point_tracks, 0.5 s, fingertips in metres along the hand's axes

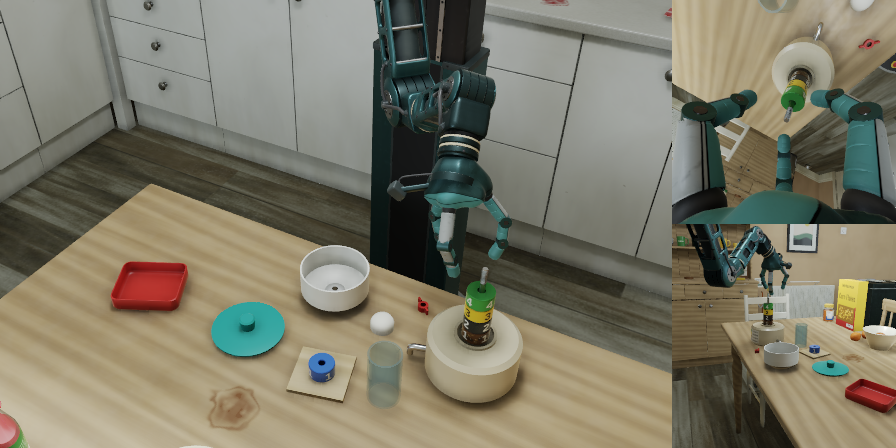R 198 46 1127, 15 90 40, 50 -42 75, 72, tips 0 -44 153, 38 22 152, -38 22 152. Camera 1009, -1 -78 -63
0: (456.7, 180.9, 1.078)
1: (452.2, 266.9, 1.092)
2: (474.2, 240.0, 1.161)
3 thumb: (0.000, -0.044, 0.153)
4 index: (0.038, 0.022, 0.152)
5 middle: (-0.038, 0.022, 0.152)

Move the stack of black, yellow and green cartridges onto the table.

0: (470.0, 174.4, 1.090)
1: (467.3, 260.1, 1.099)
2: (488.8, 234.4, 1.169)
3 thumb: (0.000, -0.045, 0.153)
5 middle: (-0.039, 0.022, 0.152)
